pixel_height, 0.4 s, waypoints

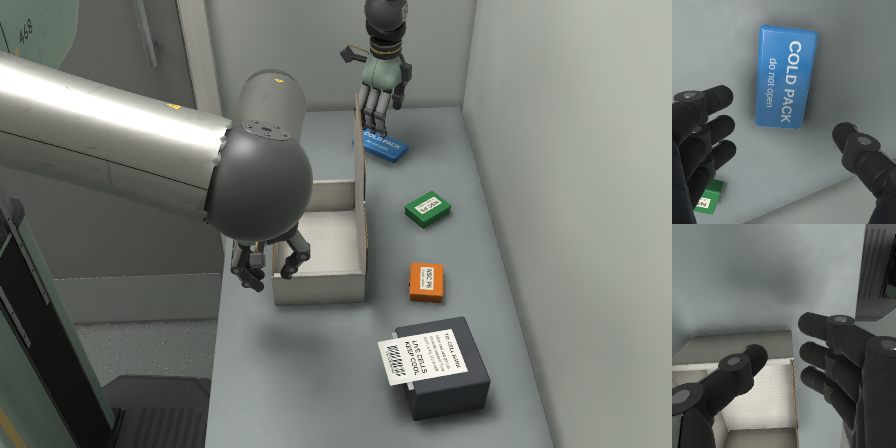R -109 792 702, 0 100 0, -100 0 -4, 23, tips 0 -22 145, 23 19 146, 0 19 146, -23 19 146. L 86 839 1161, 3 100 3, 57 -4 82, 72, tips 0 46 145, 23 -44 147, 0 -44 147, -23 -44 147. Base. Camera 932, -1 70 71, 100 2 0

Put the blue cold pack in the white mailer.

R271270140500500500501t500500500i500500500m500500500r500500500 L380115085497504505501t500500500i500500500m500500500r500500500 B500500500
